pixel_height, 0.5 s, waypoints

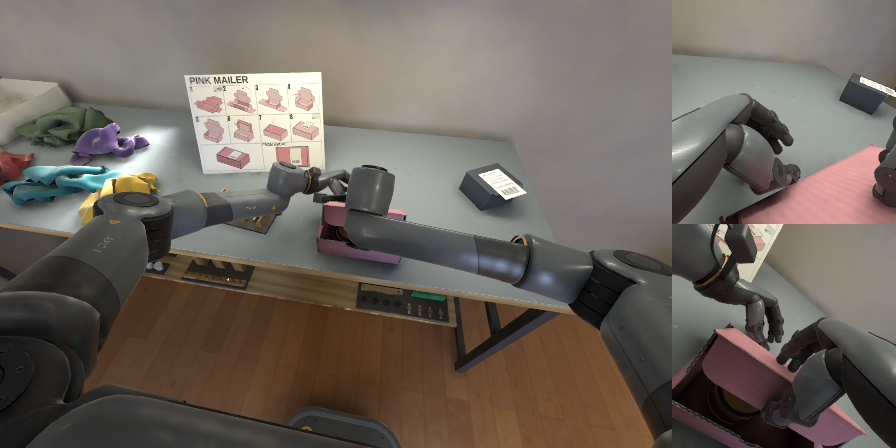R 61 487 448, 2 100 8, 17 -8 98, 52, tips 17 8 124, 26 76 125, 6 77 125, -13 40 64. L 58 555 562, 72 63 -29, -37 1 -93, 24, tips 17 -27 124, 25 -67 125, 6 -67 125, -13 -40 66. Base. Head 10 50. Camera 608, 0 77 64, 100 0 0

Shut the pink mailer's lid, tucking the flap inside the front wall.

R358224098542500493482t501507500i500496500m500494499r500500499 L355197053500500500504t500504500i500499500r500499499 B500500500
